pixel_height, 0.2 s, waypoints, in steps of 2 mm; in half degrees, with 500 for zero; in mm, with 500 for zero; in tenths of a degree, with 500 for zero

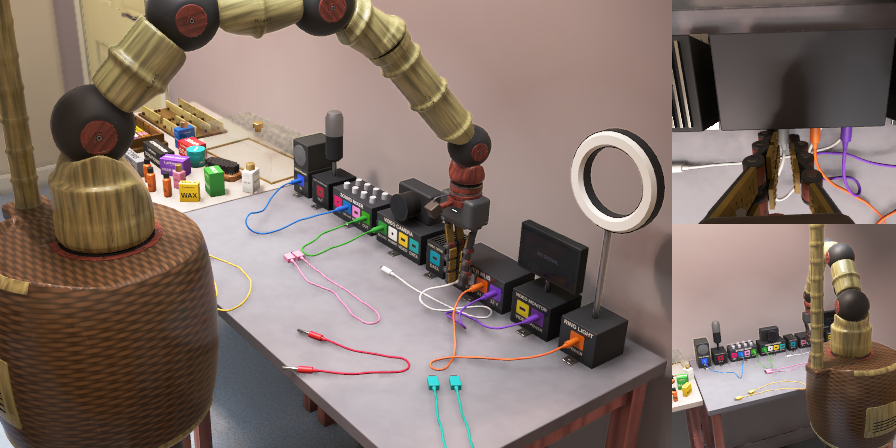R 251 841 1539, -1 100 0, 58 0 -81, 11. Base. Camera 1697, 0 43 90, 100 0 0

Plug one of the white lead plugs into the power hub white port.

R464270431502500497489 B500500500
